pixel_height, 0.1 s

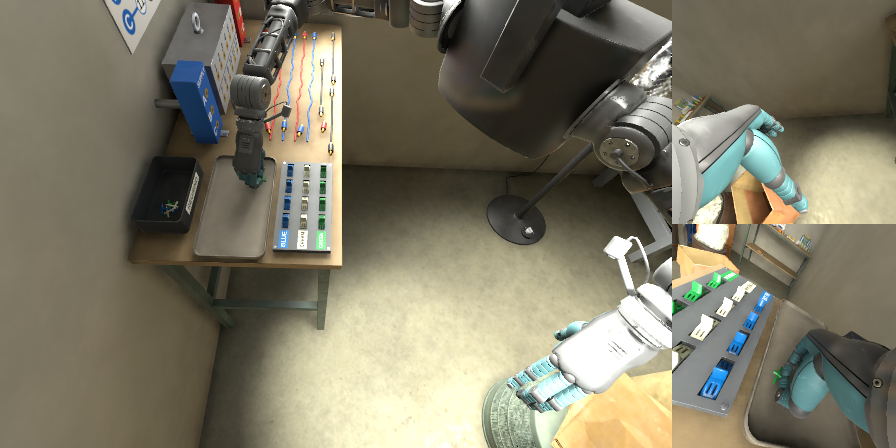R -167 701 525, 3 100 -1, -19 -1 -98, 0, tips 18 38 106, 19 52 107, 7 44 67, -10 40 60. L 340 513 65, 0 100 0, 79 0 62, 96, tips 15 12 123, 21 -106 124, 4 -106 125, -13 -107 122. Camera 700, 5 87 50, 100 -5 0

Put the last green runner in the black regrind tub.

R258180002500500500500t500504498i500497499m500500497r500500499 L540359187
